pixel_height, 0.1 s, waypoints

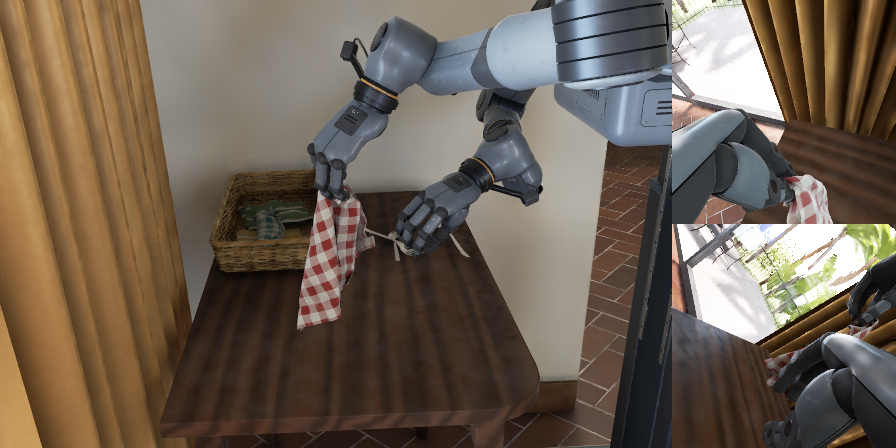R 128 499 1041, -49 87 0, -64 -36 -68, 31, tips 17 23 124, 26 70 125, 6 71 124, -15 71 120. L -22 347 950, -10 92 37, 69 -21 69, 0, tips 13 -40 124, 23 -47 124, 6 -52 127, -13 -48 121. Base. Camera 648, -2 40 92, 100 4 0

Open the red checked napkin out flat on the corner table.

R425244164519511504499t500500500i500501500m500500500r500500500 L330183300500501501500t508466483i498517491m500514493r500500500 B500500500
